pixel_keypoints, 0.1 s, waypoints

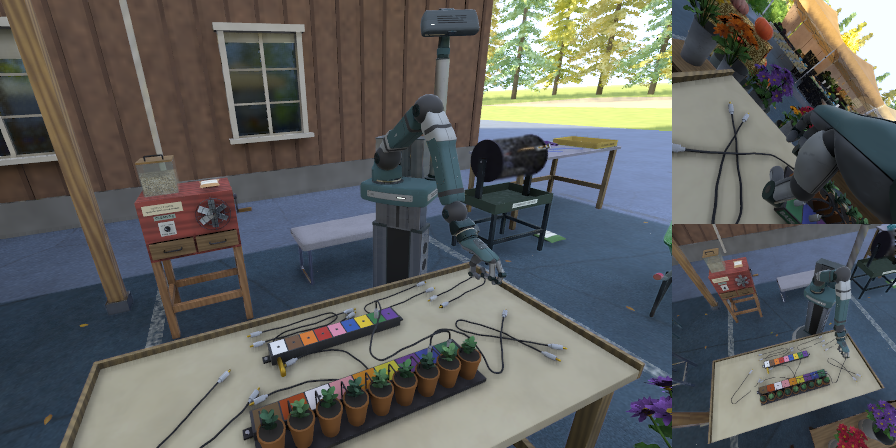R 452 179 990, 4 99 15, 42 12 -90, 27, tips 16 18 106, 16 76 107, 6 44 75. Base. Camera 712, -5 -93 -37

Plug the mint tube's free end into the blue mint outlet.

R665547557652600542668605554t500500500i500501500m500500500 B500500500
